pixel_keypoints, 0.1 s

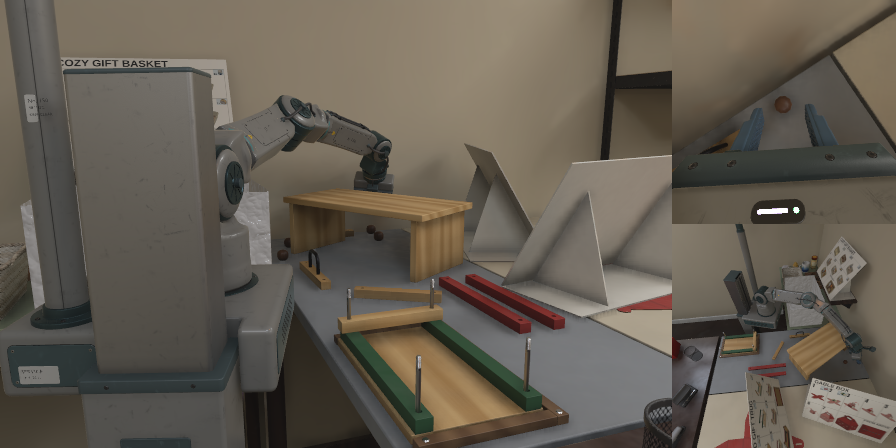R 111 -44 1567, 2 74 67, 98 11 -15, 49. Base. Camera 350, -2 -98 -20

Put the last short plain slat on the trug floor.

R536438508524482509546485510 B500500500
